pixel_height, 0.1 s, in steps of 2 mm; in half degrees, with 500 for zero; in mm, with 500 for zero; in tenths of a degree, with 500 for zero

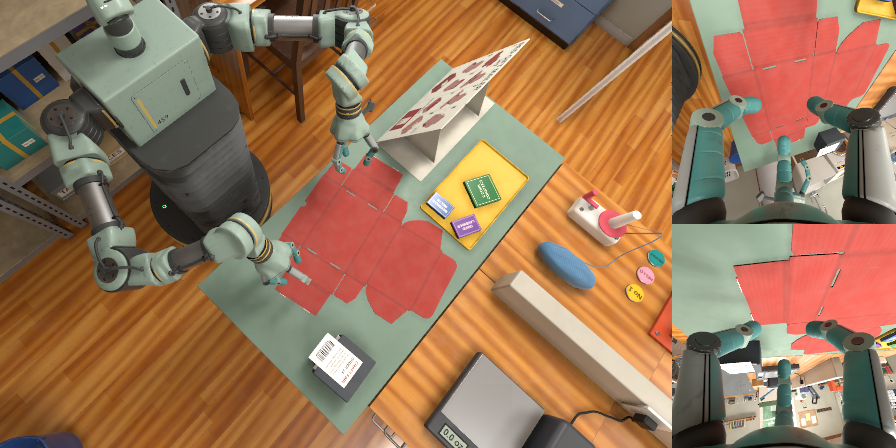R -10 954 159, 48 86 -17, 80 -35 48, 57, tips 0 -37 146, 31 18 147, -31 18 146. L 130 887 450, 17 91 -37, 97 -22 -11, 59, tips 0 38 147, 32 -19 146, -32 -19 147. Base. Camera 1919, 9 95 29, 100 -10 0

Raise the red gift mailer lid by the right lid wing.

R312279475499505491503t500499500i502501500m499501500 L359165507487465511501t500500500i501500501m500500500 B500500500
